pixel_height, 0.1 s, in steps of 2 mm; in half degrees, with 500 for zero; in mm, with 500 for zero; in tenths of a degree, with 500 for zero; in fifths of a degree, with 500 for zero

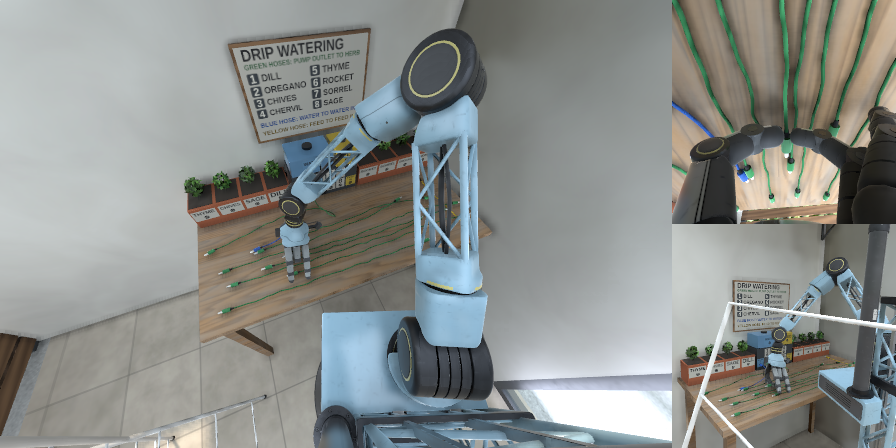R -168 780 430, -16 98 -13, 33 -8 -94, 6, tips 0 -12 157, 30 112 167, 0 17 158, -30 112 167. Base. Head -2 54. Camera 1605, 0 81 59, 100 0 0

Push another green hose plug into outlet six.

R295241440496524498494t500505498i500494503m500493497r500495503 B500500500
